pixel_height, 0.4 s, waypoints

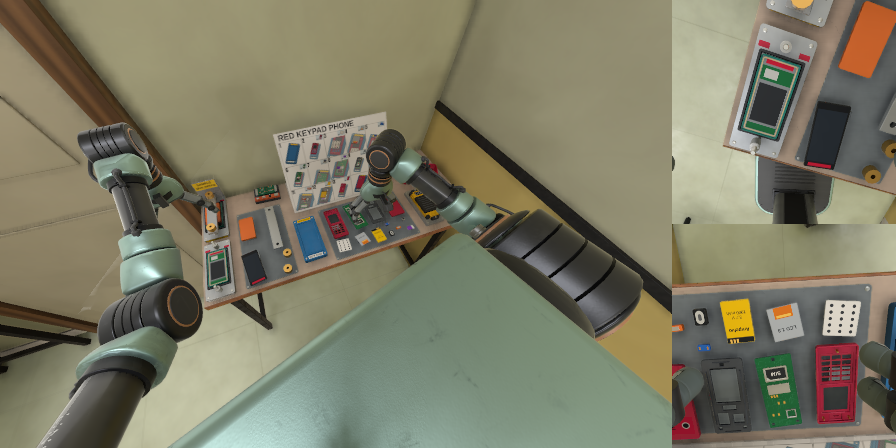R 108 551 418, -1 100 2, -94 -1 -34, 92, tips 0 -57 146, 12 52 147, -12 52 147. L -401 490 346, 0 100 0, 82 0 57, 126, tips 0 75 145, 12 -74 147, -12 -74 147. Base. Head -35 55. Camera 735, 0 82 57, 100 0 0

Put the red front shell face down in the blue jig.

R350213123502499500479t500512500i500490500m500490500 L185220245500500500500 B500500500 E501500
